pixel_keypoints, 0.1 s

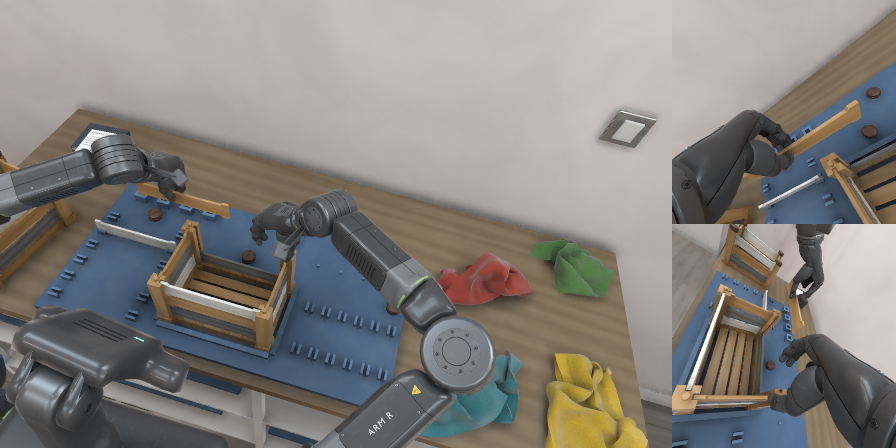R -128 48 944, -15 60 78, -77 -56 29, 52, tips 15 13 124, 23 80 125, 7 80 125, -10 40 66, -22 39 60. L -355 -66 1005, -11 61 79, -26 75 -61, 1, tips 15 -39 125, 24 -55 126, 7 -55 125, -10 -43 56, -22 -42 51. Base. Camera 1003, 11 -63 -77

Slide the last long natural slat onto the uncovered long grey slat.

R473483504480557499456520508t500500500i500500500m500499500r500500500l500500499 L353413485359475489362468485t501487496i498506498m499508496r500501500l501500500 B500500500
